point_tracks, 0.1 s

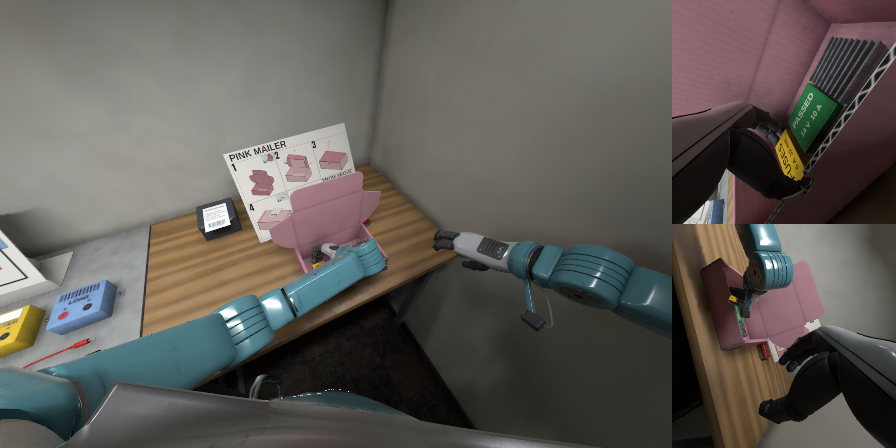R 270 71 518, 4 24 97, -80 -57 18, 56, tips 15 11 124, 21 82 125, 4 82 125. L -39 143 677, -38 73 57, 43 68 -59, 75, tips 14 -3 125, 21 -93 126, 4 -92 125. Base. Head 6 48. Camera 1499, 0 -67 -74
0: (482.3, 246.7, 0.402)
1: (466.4, 263.7, 0.512)
2: (437.1, 244.1, 0.525)
3: (0.015, 0.011, 0.124)
4: (0.021, 0.082, 0.125)
5: (0.004, 0.082, 0.125)
10: (337.4, 243.5, 0.609)
11: (328.7, 283.7, 0.649)
12: (316.2, 258.2, 0.705)
13: (0.014, -0.003, 0.125)
14: (0.021, -0.093, 0.126)
15: (0.004, -0.092, 0.125)
base: (0.000, 0.000, 0.000)
head: (0.106, 0.839)

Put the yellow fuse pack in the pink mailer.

0: (482.3, 246.7, 0.402)
1: (466.5, 263.7, 0.512)
2: (437.0, 244.1, 0.525)
5: (0.004, 0.081, 0.125)
10: (337.5, 237.4, 0.591)
11: (328.6, 279.2, 0.631)
12: (315.7, 253.4, 0.688)
13: (0.014, -0.002, 0.125)
14: (0.021, -0.092, 0.126)
head: (0.104, 0.840)
